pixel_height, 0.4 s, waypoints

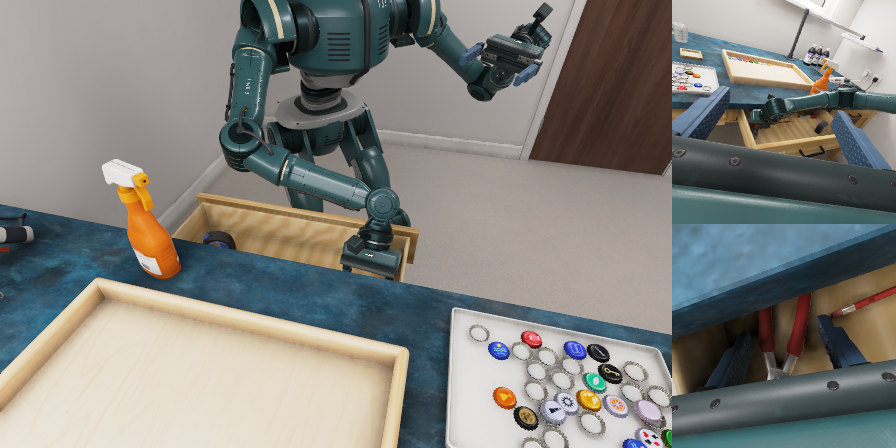R 50 624 491, -19 85 -49, -93 0 36, 70. L 313 258 792, -67 7 -74, -74 -11 66, 110. Camera 643, 0 64 76, 100 0 0

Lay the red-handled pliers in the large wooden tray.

R360305014500500500500
